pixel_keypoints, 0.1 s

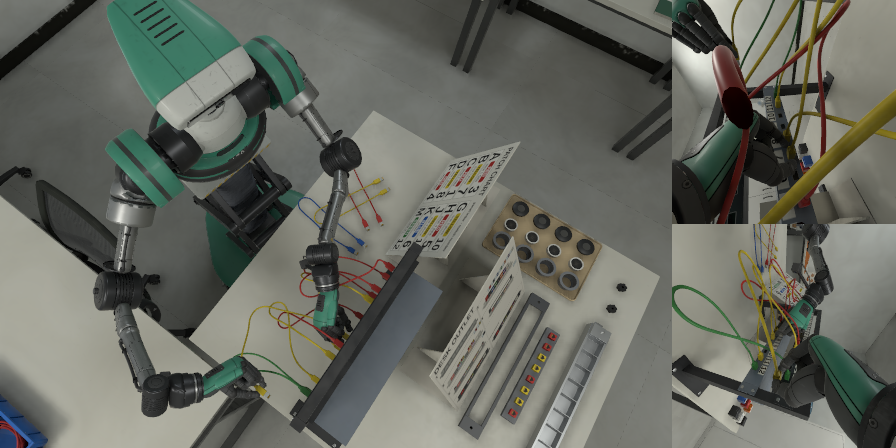R -173 371 960, 70 60 39, 51 -80 31, 2, tips 18 34 123, 19 57 126, 7 45 63, -10 43 56, -22 42 51. L 21 282 1084, 62 68 40, 56 -74 38, 12, tips 16 -27 124, 16 -64 125, 7 -45 65, -10 -42 59, -22 -40 54. Base. Camera 1310, 0 -36 -93

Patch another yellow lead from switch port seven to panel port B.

R380706500421748501424738499t503516494i500483492m500499501r500500500l500500500 L471615506507649502498668499t499499500i499496500m500501506r500503504l501501504
